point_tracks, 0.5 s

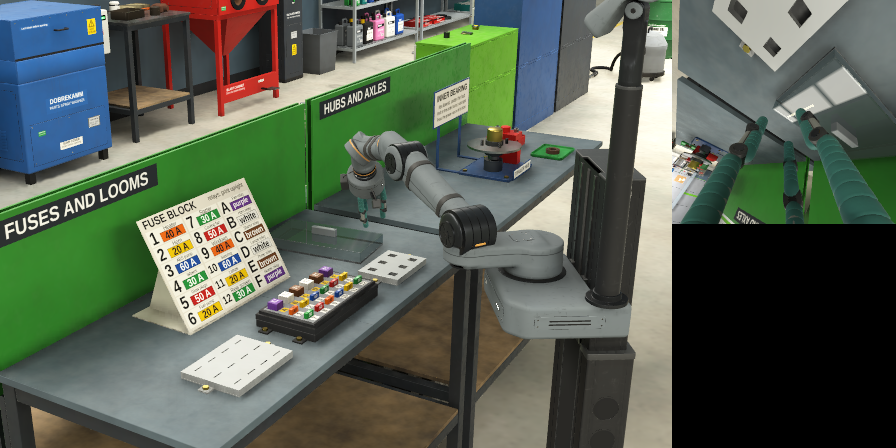R 102 -27 2761, 11 59 80, -49 74 -47, 51. Base. Camera 1875, 0 -94 -35
0: (366.5, 188.4, 2.665)
1: (375.9, 204.9, 2.778)
2: (364.3, 222.8, 2.744)
base: (0.000, 0.000, 0.000)

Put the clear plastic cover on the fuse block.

0: (353.1, 200.4, 2.658)
1: (350.8, 196.1, 2.785)
2: (362.1, 223.9, 2.764)
